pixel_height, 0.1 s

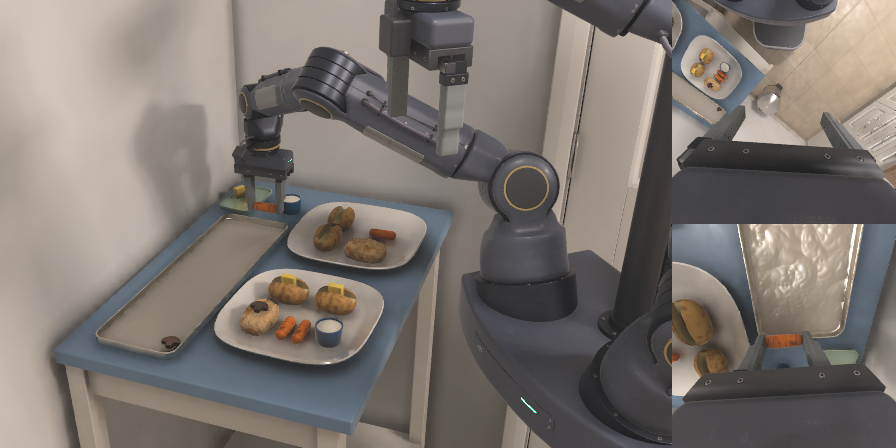R -138 706 1442, 0 100 0, -95 0 32, 52. L 92 284 779, 0 100 0, 34 0 -94, 110. Base. Camera 766, 0 46 89, 100 -1 0

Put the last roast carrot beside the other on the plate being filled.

R281193091500500500499 L420122482500500500500 B500500500
